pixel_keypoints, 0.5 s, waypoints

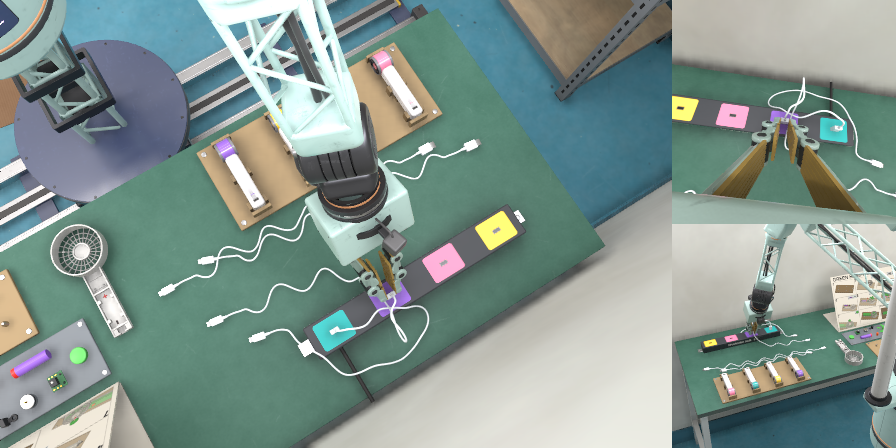R 80 97 949, 23 57 79, -85 51 -11, 15. Base. Camera 1024, 1 -20 -98

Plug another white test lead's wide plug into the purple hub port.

R533531520551584517542593519 B500500500
